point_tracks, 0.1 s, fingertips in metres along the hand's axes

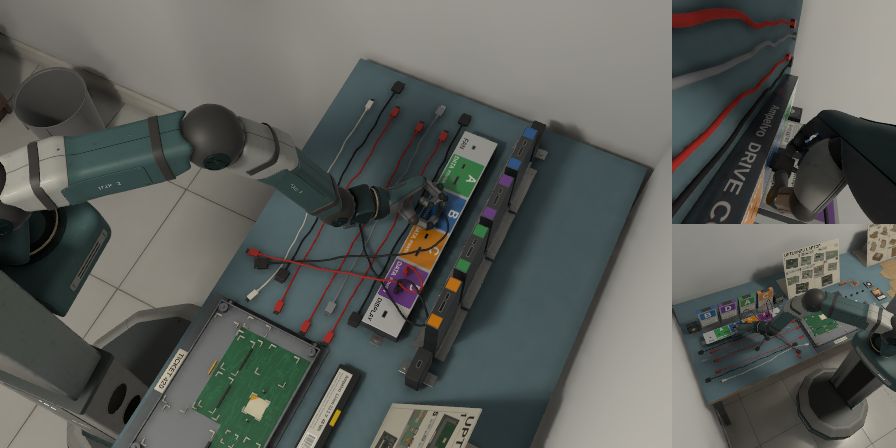R 215 -18 1542, 81 53 25, 48 -84 25, 8, tips 15 30 107, 18 62 108, 6 45 63. Base. Camera 1431, -7 -44 -89
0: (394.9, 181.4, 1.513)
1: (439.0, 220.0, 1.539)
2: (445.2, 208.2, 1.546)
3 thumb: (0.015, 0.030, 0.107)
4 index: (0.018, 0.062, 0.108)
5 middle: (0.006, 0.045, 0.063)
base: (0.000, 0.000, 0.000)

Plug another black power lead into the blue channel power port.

0: (394.9, 182.2, 1.515)
1: (439.5, 219.4, 1.542)
2: (444.0, 211.1, 1.547)
3 thumb: (0.021, 0.052, 0.095)
4 index: (0.022, 0.043, 0.097)
5 middle: (0.007, 0.045, 0.062)
